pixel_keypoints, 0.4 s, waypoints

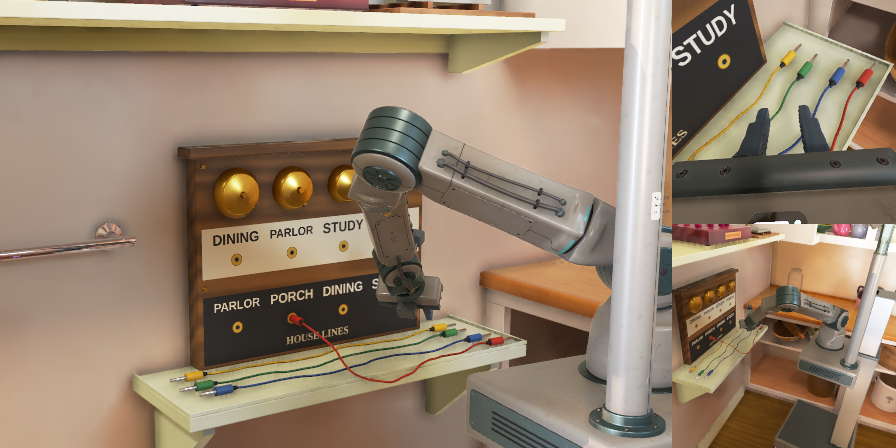R 155 166 1809, 23 47 85, 95 6 -29, 30. Base. Camera 551, 0 -99 -17

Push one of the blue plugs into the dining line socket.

R599594536614632529636638521 B500500500
